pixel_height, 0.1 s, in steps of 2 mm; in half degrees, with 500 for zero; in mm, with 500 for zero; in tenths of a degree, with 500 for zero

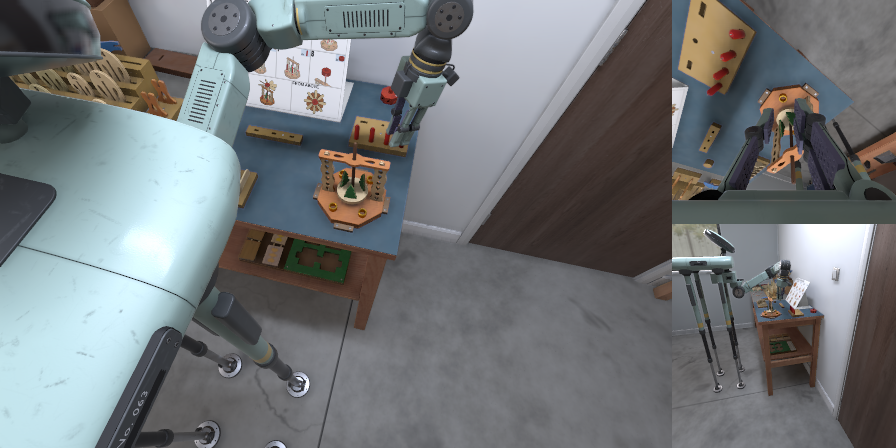R 132 522 536, -18 98 -8, 38 0 -92, 26. Base. Camera 1541, 0 86 51, 100 0 0

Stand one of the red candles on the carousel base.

R398129506498481505500 B500500500
